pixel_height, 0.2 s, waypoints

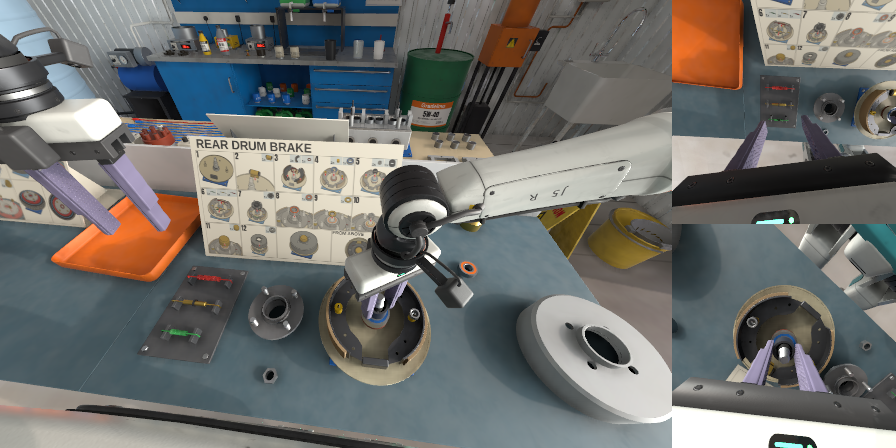R 80 416 178, 0 100 0, -91 0 -41, 38. L -308 249 235, 0 100 0, 100 0 10, 64. Base. Head 6 47. Camera 537, 0 73 68, 100 0 0

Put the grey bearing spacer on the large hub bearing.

R377305116500500500490 L134221288 B500500500
